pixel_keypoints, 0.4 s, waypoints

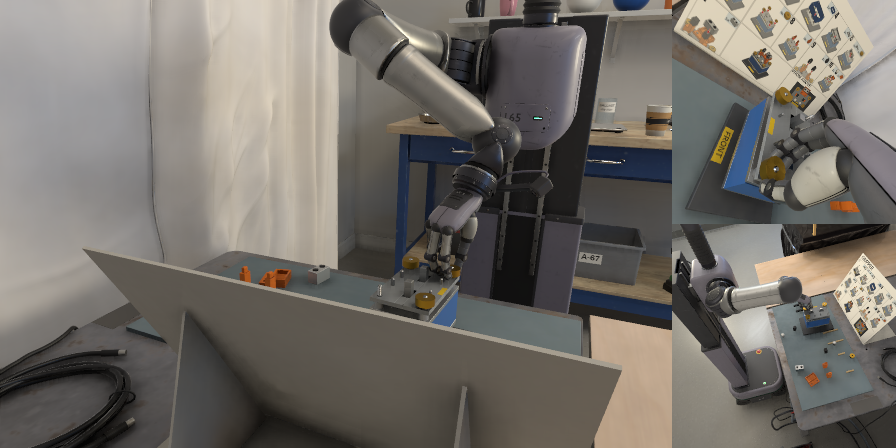R 169 65 709, 0 95 31, -81 19 -56, 18, tips 11 23 105, 20 53 105, 5 53 105, -8 34 48. Base. Camera 1146, 0 -95 -31

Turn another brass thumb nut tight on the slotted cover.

R620446498621566477605563518t504519495i498492498m500494497r500501498
